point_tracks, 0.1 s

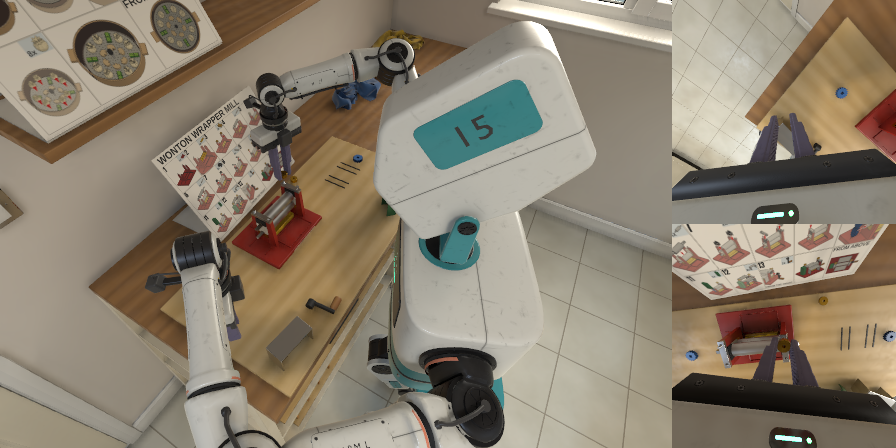R -153 -148 1083, 0 64 77, 72 -53 44, 23. L -209 211 767, 0 64 77, -29 -73 61, 22. Base. Camera 1773, 0 -64 -77
0: (276.5, 137.4, 0.991)
1: (275.8, 175.0, 1.074)
2: (287.4, 168.0, 1.092)
10: (218.3, 297.9, 0.675)
11: (230.9, 317.7, 0.780)
12: (233.3, 336.4, 0.754)
base: (0.000, 0.000, 0.000)

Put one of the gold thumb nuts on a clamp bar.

0: (276.7, 138.9, 0.995)
1: (276.9, 175.7, 1.079)
2: (286.5, 169.9, 1.095)
10: (218.4, 298.0, 0.675)
11: (230.9, 317.8, 0.780)
12: (233.4, 336.4, 0.754)
